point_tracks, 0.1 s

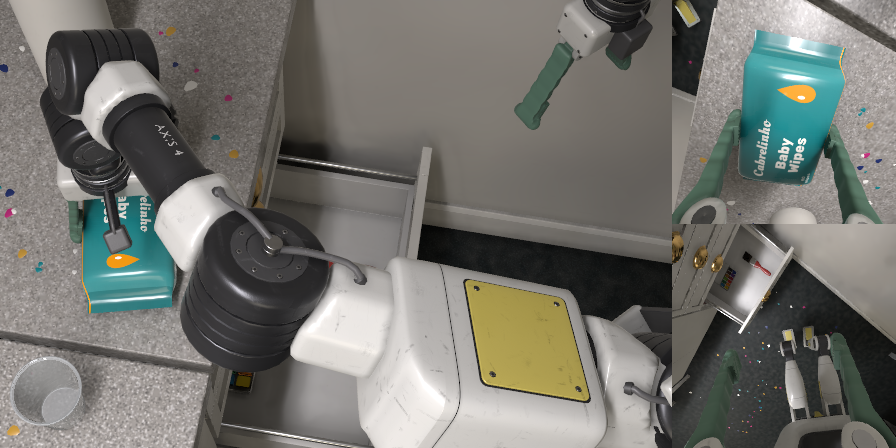R 272 -159 1105, -3 41 91, 81 -52 26, 124. L -256 0 1193, -2 41 91, -99 8 -6, 110. Camera 1818, 3 -41 -91
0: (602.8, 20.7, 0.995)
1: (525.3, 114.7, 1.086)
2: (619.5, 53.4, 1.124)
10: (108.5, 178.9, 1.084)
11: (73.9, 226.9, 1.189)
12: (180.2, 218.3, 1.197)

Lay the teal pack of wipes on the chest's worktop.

0: (603.8, 21.0, 0.995)
1: (525.9, 114.7, 1.086)
2: (620.1, 53.5, 1.123)
10: (109.1, 180.7, 1.087)
11: (78.4, 227.9, 1.193)
12: (176.4, 220.2, 1.200)
